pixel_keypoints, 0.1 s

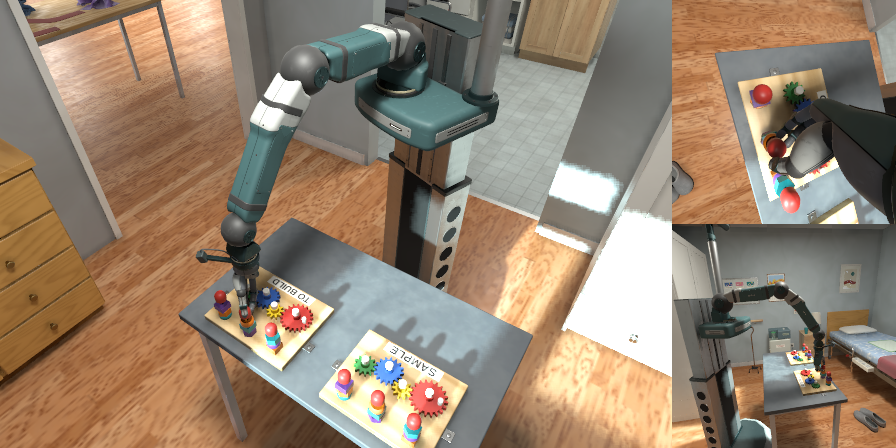R -220 206 1141, -1 100 9, 4 -9 99, 28, tips 11 24 124, 22 70 126, 4 64 124. Base. Camera 1020, -2 -74 -67

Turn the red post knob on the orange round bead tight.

R406543487404623477410611498t504490500i500510500m501516500 B500500500
